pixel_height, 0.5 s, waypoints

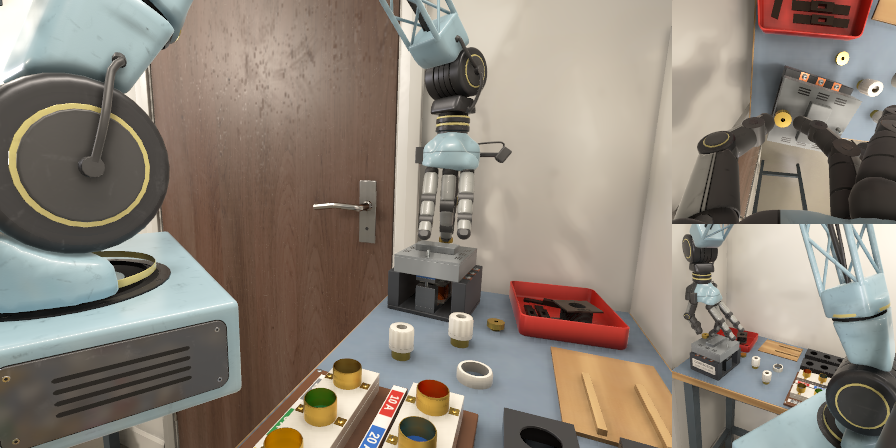R 213 124 697, -1 100 -3, -33 -3 -94, 25, tips 0 -25 176, 30 124 157, 0 23 178, -30 117 164. Camera 264, 0 17 99, 100 0 0

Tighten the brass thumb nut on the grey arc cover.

R446225144500405499499t500500500i500500500m500500500r500504496
